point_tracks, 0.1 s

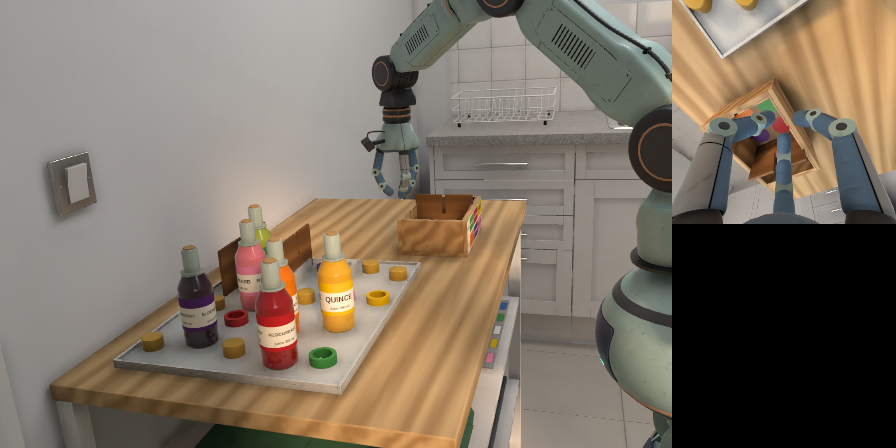R 138 -75 1437, 6 96 29, -21 -27 94, 24, tips 0 -20 146, 17 10 146, -18 10 147. Base. Camera 478, -8 -96 -28
0: (396.3, 134.2, 1.402)
1: (401.2, 191.1, 1.416)
2: (395.1, 186.7, 1.458)
3: (0.000, -0.020, 0.146)
4: (0.017, 0.010, 0.146)
5: (-0.018, 0.010, 0.147)
base: (0.000, 0.000, 0.000)

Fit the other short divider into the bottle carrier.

0: (382.8, 135.4, 1.389)
1: (389.4, 192.6, 1.403)
2: (380.7, 188.5, 1.443)
4: (0.017, 0.011, 0.146)
